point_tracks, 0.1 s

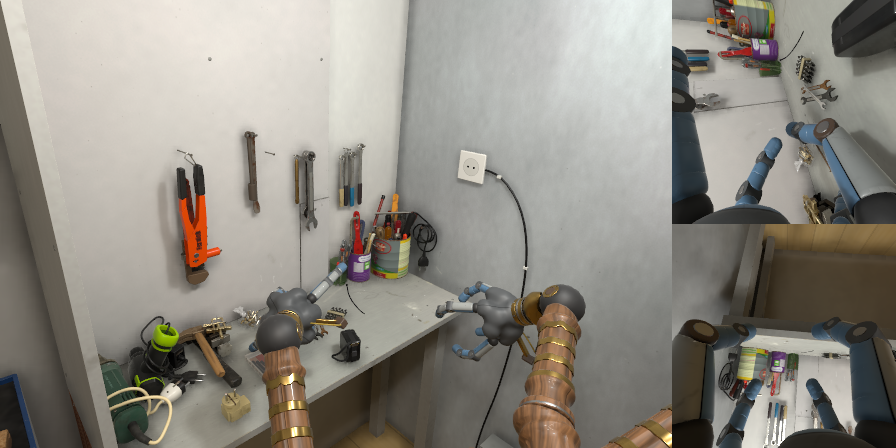R 317 249 1115, -48 31 82, -84 -42 -33, 110, tips 0 -65 179, 65 0 179, 0 65 179, -65 0 179. L -93 202 1077, 3 0 100, 67 74 -2, 15, tips 0 17 179, 146 0 157, 0 -17 179, -143 0 160. Camera 694, 2 -93 -37
0: (497.8, 315.1, 1.017)
1: (479.7, 330.4, 1.137)
2: (440.9, 312.5, 1.094)
3: (0.000, -0.065, 0.179)
4: (0.065, 0.000, 0.179)
5: (0.000, 0.065, 0.179)
6: (-0.065, 0.000, 0.179)
10: (290.2, 316.6, 0.957)
11: (301.6, 311.3, 1.077)
12: (292.0, 300.6, 1.078)
13: (0.000, 0.017, 0.179)
14: (0.146, 0.000, 0.157)
15: (0.000, -0.017, 0.179)
16: (-0.143, 0.000, 0.160)

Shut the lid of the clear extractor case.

0: (497.7, 315.1, 1.017)
1: (479.6, 330.4, 1.137)
2: (440.8, 312.5, 1.094)
3: (0.000, -0.066, 0.179)
10: (294.1, 323.6, 0.935)
11: (307.1, 314.4, 1.055)
12: (296.4, 304.2, 1.055)
14: (0.146, 0.000, 0.158)
15: (0.000, -0.018, 0.179)
16: (-0.146, 0.003, 0.156)
